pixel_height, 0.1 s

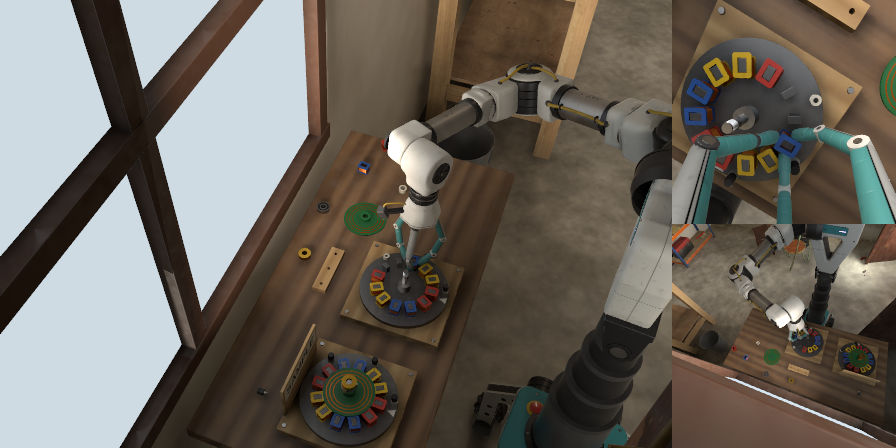R 166 1335 990, -3 100 -8, 35 9 93, 19, tips 0 -13 199, 15 9 199, -15 9 199. Base. Camera 1386, 0 77 64, 100 0 0

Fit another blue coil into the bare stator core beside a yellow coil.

R412263047500500500485t500508498i487494495m513495495
